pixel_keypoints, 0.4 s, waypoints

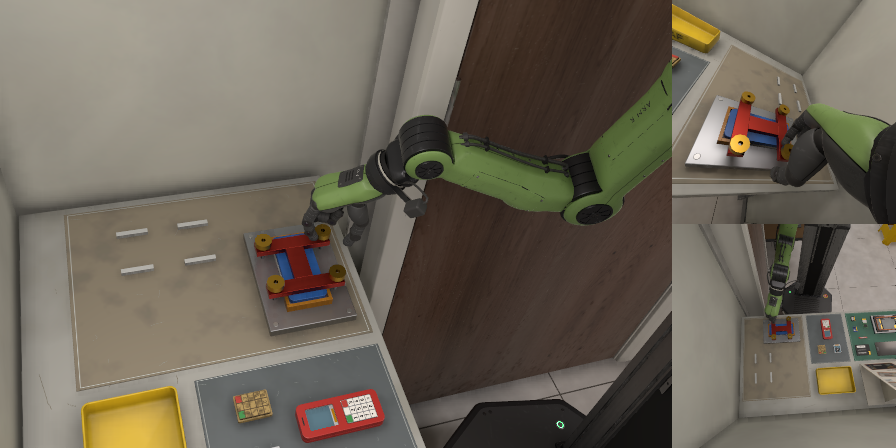R -6 19 1091, -11 66 74, -99 -17 0, 22, tips 15 22 124, 16 75 125, 6 44 74, -10 40 66. Base. Camera 1706, 11 -66 -74

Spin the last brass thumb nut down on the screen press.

R504428506507513506483507506t500501500i498498500m500500500r500500500 B500500500
